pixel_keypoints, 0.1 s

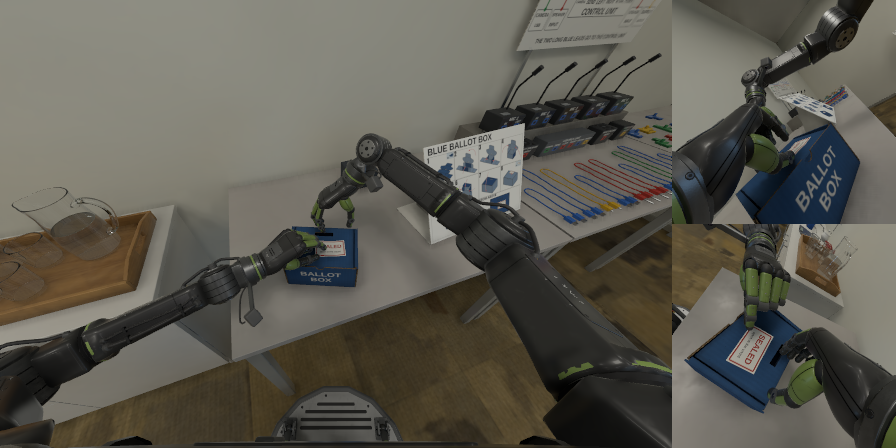R -2 3 619, 8 76 65, -99 11 -1, 58, tips 15 10 124, 22 83 126, 4 83 125, -12 84 122, -27 86 109. L -43 71 556, 65 11 75, -53 78 34, 7, tips 14 -32 124, 15 -64 125, 6 -44 74, -10 -40 66, -22 -39 60. Base. Head 0 46. Camera 570, 0 -69 -72

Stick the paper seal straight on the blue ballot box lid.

R488446518507499515479503516t500500500i500500500m500500500r500500500l500500500 L441540500478549502485534497t502501500i499500500m500500499r500500500l501500500 B500500500 E499500
